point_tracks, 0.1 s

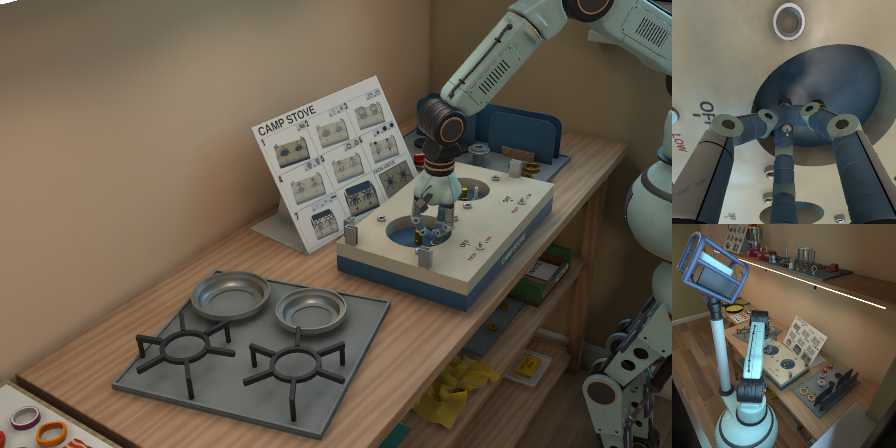R 204 20 1598, 2 85 53, -54 -44 71, 1, tips 0 -6 145, 7 5 145, -9 5 146. Base. Camera 1714, -4 -87 -49
0: (437.1, 181.8, 1.534)
1: (437.2, 234.9, 1.590)
2: (430.7, 230.3, 1.605)
3: (0.000, -0.006, 0.145)
4: (0.007, 0.005, 0.145)
5: (-0.009, 0.005, 0.146)
base: (0.000, 0.000, 0.000)

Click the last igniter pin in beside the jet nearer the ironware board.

0: (437.0, 182.2, 1.534)
1: (437.0, 235.2, 1.591)
2: (430.8, 230.8, 1.605)
3: (0.000, -0.004, 0.144)
4: (0.004, 0.004, 0.143)
5: (-0.006, 0.003, 0.144)
